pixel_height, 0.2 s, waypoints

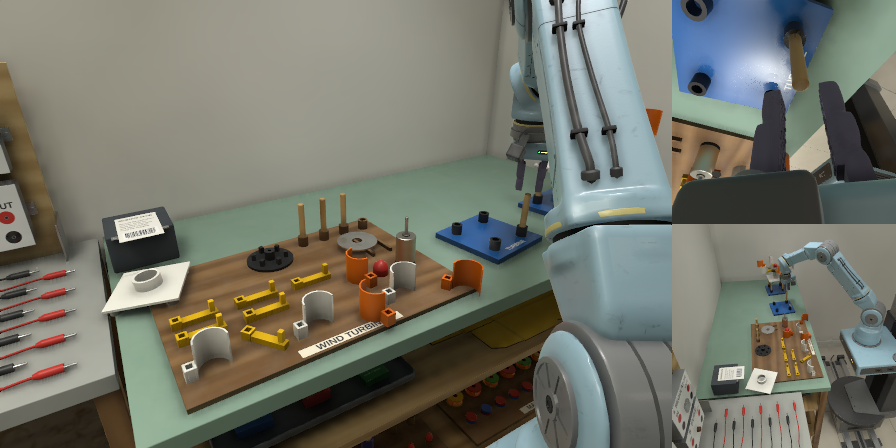R 352 293 800, 1 100 1, 92 -1 -38, 23. Base. Camera 417, -1 42 91, 100 3 0

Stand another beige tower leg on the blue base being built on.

R503174141500499500500 B500500500
